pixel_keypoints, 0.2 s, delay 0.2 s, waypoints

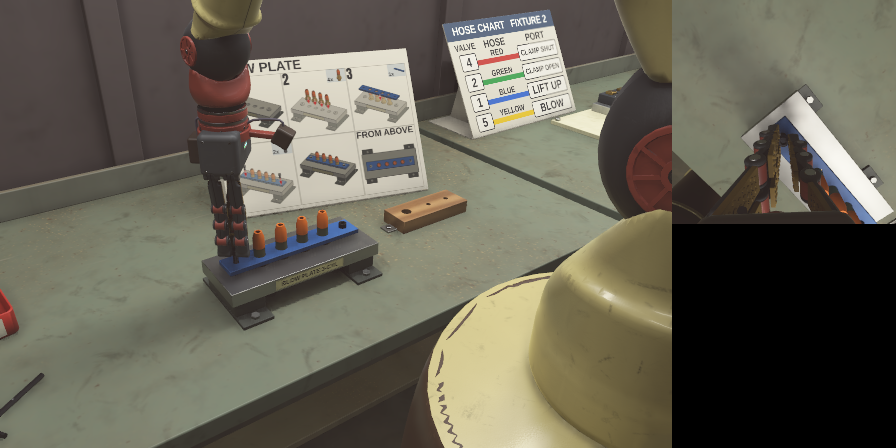R -148 25 837, -1 87 49, 6 -49 87, 10. Base. Camera 1392, 0 -87 -49

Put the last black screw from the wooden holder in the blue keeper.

R391417504397535509401524499 B501499500
